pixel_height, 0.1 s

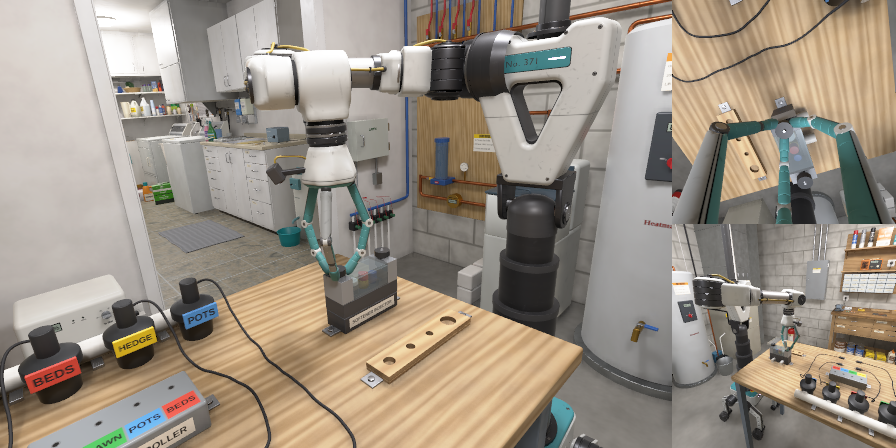R -16 259 562, 0 100 0, 17 0 98, 20, tips 0 -16 198, 15 8 199, -15 9 199. Base. Camera 365, -2 30 95, 100 7 0

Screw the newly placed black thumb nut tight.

R336268108499573501486t500520493i470488487m528481486 B500500500
